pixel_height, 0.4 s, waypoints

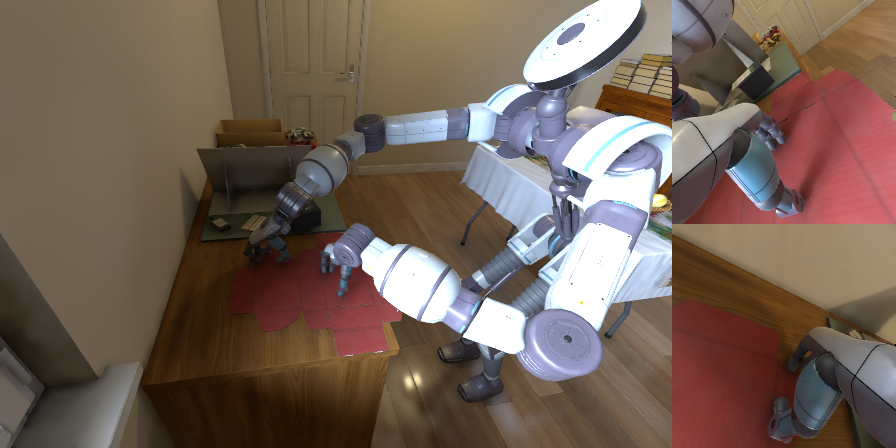R -194 717 817, 15 99 -1, -98 15 14, 32, tips 24 24 133, 23 97 137, 8 54 93. L 23 703 731, -10 99 -2, 35 1 -94, 87, tips 22 -3 153, 31 -110 155, 6 -110 154. Base. Camera 726, 2 56 83, 100 -4 0

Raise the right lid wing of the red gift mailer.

R273250057500500498485t500500500i503482495m501500500 L333281011500499500485t499492500i499500500m500500500 B500500500
